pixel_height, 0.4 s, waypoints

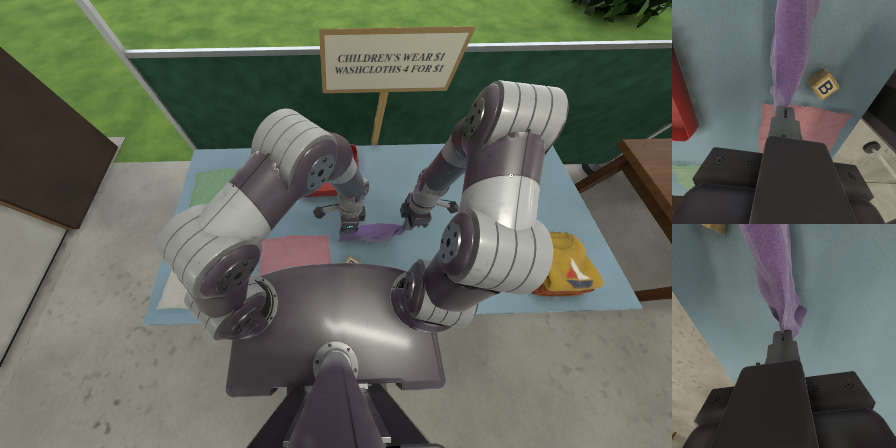R 238 695 316, -1 100 -7, -3 7 100, 3. L 34 695 305, -3 100 -6, 3 -6 -100, 2. Base. Camera 841, 0 91 42, 100 0 0

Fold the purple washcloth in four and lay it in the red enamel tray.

R407230128493500498502 L345234128494500497498 B500500500
